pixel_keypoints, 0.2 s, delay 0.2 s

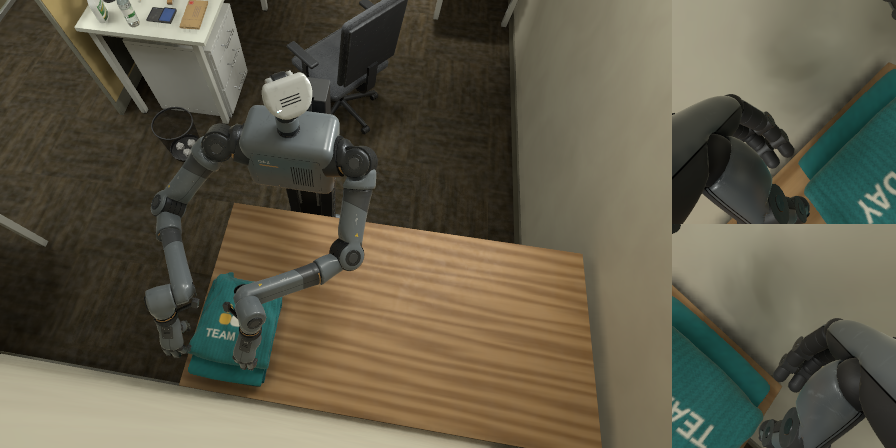R -482 367 1278, 1 27 96, -2 96 -27, 39, tips 17 19 123, 26 75 125, 6 75 124, -15 75 121. L -277 398 1267, 5 29 95, 33 -91 26, 40, tips 17 -19 123, 26 -75 124, 6 -75 124, -15 -75 121. Base. Camera 1557, 0 -41 -91

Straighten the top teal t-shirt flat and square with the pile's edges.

R336676498352659500349692498t500499500i500500500m500500500r500500500 L400691499416675500408707497t500500500i500500500m500500500r500500500 B500500500
